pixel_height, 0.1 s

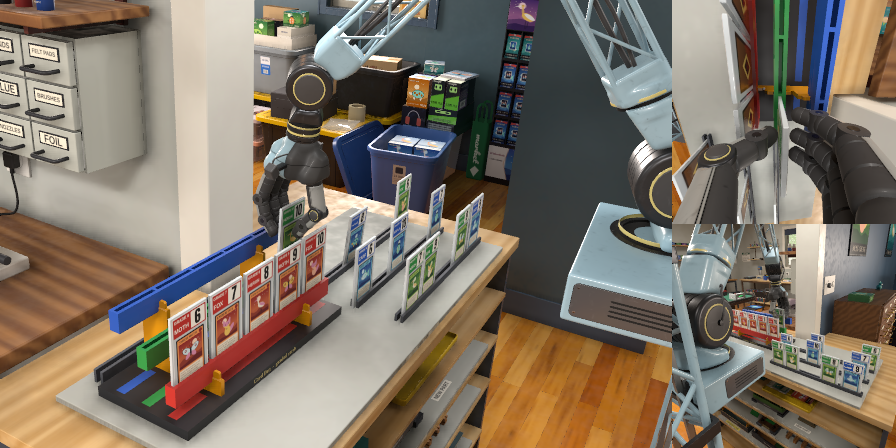R -58 538 1219, -10 99 7, -84 -12 53, 15, tips 0 -20 176, 30 18 178, 0 18 178, -30 18 178. Base. Camera 743, 2 40 92, 100 -5 0

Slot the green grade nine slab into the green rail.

R290204243500500500507t500497500i500504500m500503500r500504500 B500500500
